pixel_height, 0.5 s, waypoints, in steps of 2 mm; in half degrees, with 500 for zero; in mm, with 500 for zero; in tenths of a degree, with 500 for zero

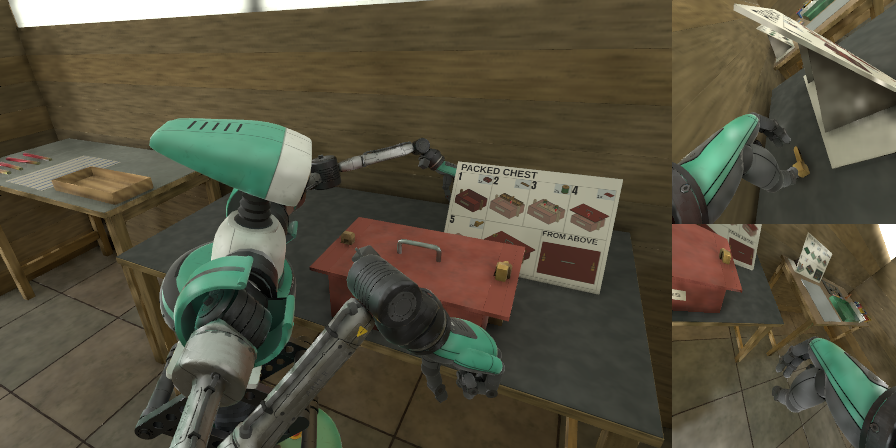R 127 443 370, 0 100 -1, 96 1 29, 20, tips 15 30 124, 24 65 125, 6 64 125, -10 40 66, -22 39 60. L 382 592 1259, 18 98 -5, -94 19 27, 39, tips 15 -21 124, 24 -74 125, 6 -76 125, -10 -40 66, -22 -39 59. Base. Camera 1499, -3 47 88, 100 6 0

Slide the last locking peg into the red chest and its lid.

R453387528t500500500i500500500m500500500r500500500l500500500 L467203442501500499495t500499500i500503500m500504500r500499500l501500500 B500500500
